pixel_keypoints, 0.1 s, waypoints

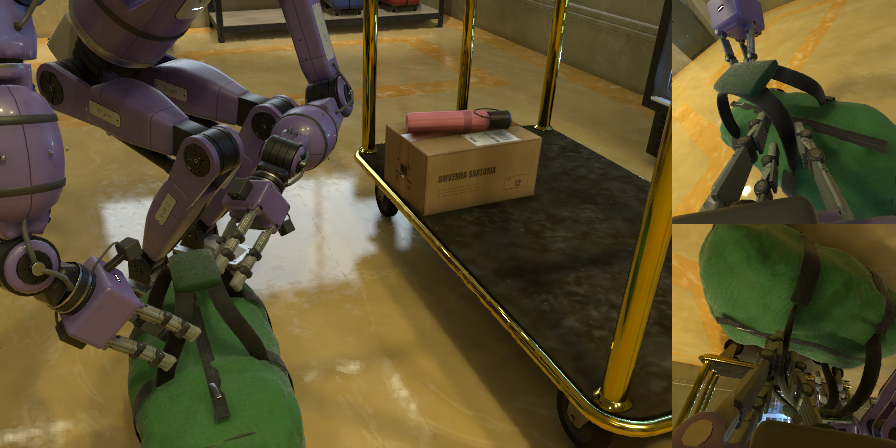R -236 167 920, 54 49 69, -53 -43 73, 14. L -193 75 1087, -38 81 -45, -82 -6 57, 30. Camera 878, -1 -88 -47

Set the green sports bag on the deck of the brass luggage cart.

R271620499338677504334666493 L415480502380564494389566510
